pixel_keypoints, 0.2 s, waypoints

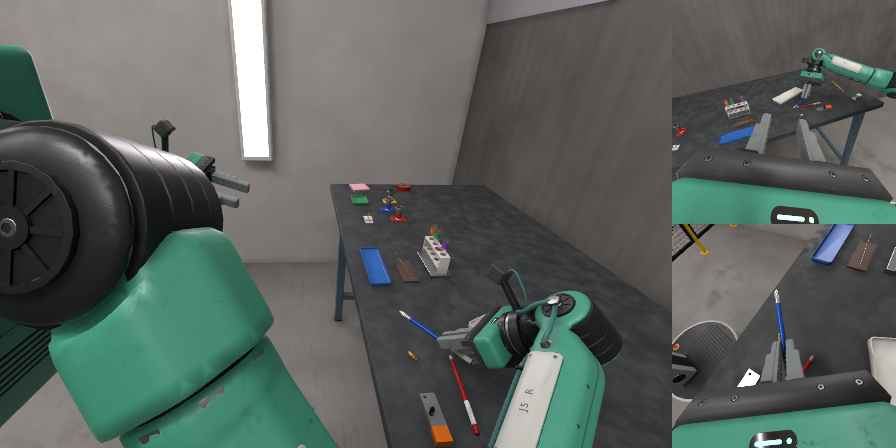R 200 207 570, -52 36 78, 73 -29 62, 7. L -189 -58 614, 95 30 -3, -23 68 -70, 36. Camera 517, 5 -89 -45

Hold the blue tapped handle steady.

R659633520592653506597644501 L363453502415494502426468494
